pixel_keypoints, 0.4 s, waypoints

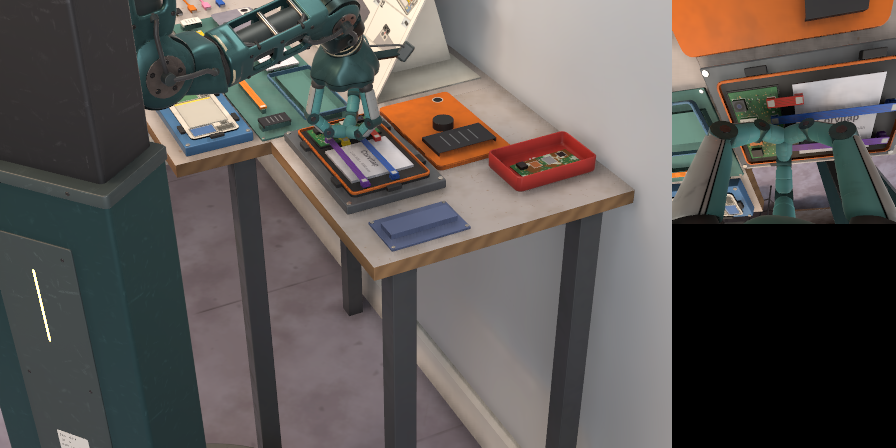R 17 -129 1637, 4 83 56, -24 55 -80, 0, tips 0 -7 136, 6 4 136, -6 4 137. Base. Camera 836, -4 -83 -56

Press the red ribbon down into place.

R533253505536359505534369505t500506496i492495494m509495493 B500500500
